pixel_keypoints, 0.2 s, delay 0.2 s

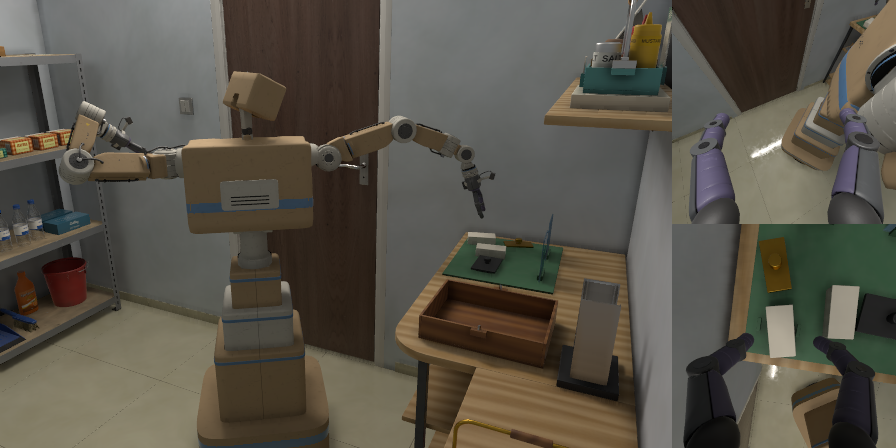R 567 -50 2066, 34 92 20, -32 32 -89, 70, tips 0 -44 146, 0 43 147. L -690 -253 1968, 66 41 63, 61 18 -77, 126, tips 0 75 146, 0 -74 147. Base. Camera 1554, -1 -95 -33

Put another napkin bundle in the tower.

R635450506645486509645498503i500500500 L284372500 B500500500
